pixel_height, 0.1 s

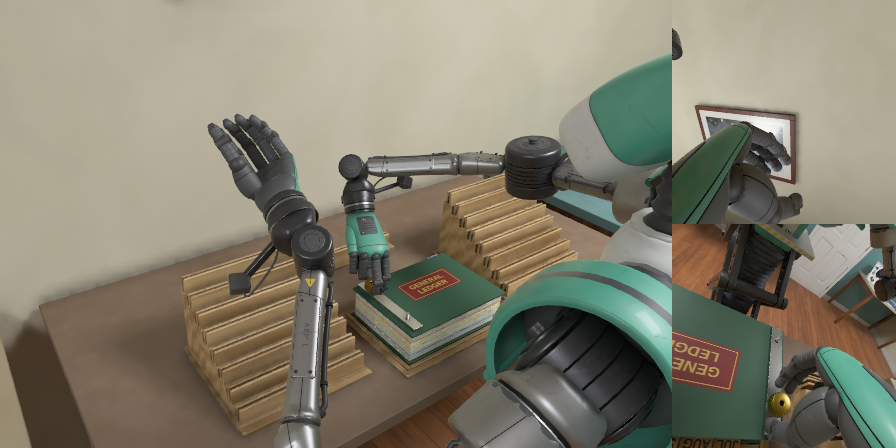R 85 639 932, 0 100 -1, 25 -1 -97, 35, tips 15 22 124, 24 72 126, 7 72 125, -10 40 66, -21 40 59. L -150 269 738, -63 -73 27, -4 -32 -95, 34, tips 15 -22 125, 21 -71 125, 4 -72 126, -13 -72 121, -28 -74 110. Base. Camera 738, 1 48 88, 100 -2 0

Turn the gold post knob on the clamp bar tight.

R372280101501453500501t500499500i500500500m500500500r500500500l500500500 L220132470500500500499t500500500i500500500m500499500l500500500
